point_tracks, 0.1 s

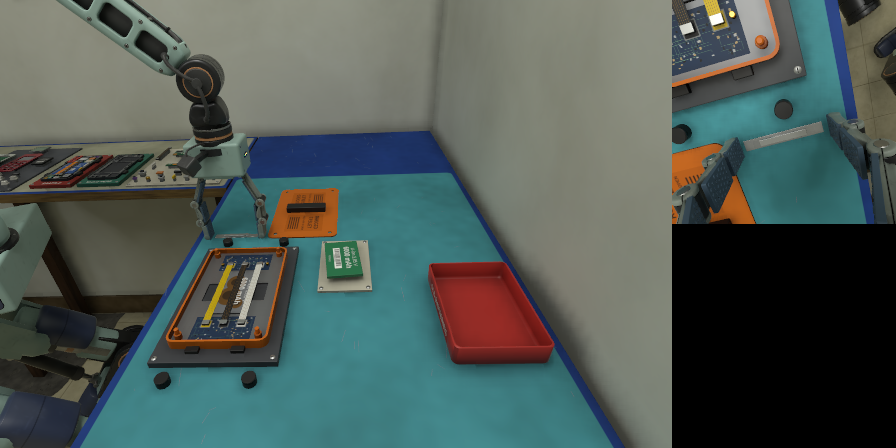R -198 10 745, 5 85 52, -100 3 5, 93. Base. Camera 400, -4 -86 -52
0: (221.3, 171.4, 0.683)
1: (262.3, 227.2, 0.742)
2: (205.6, 228.9, 0.748)
base: (0.000, 0.000, 0.000)

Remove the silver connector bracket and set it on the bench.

0: (219.9, 165.9, 0.676)
1: (261.5, 222.6, 0.735)
2: (204.4, 224.4, 0.741)
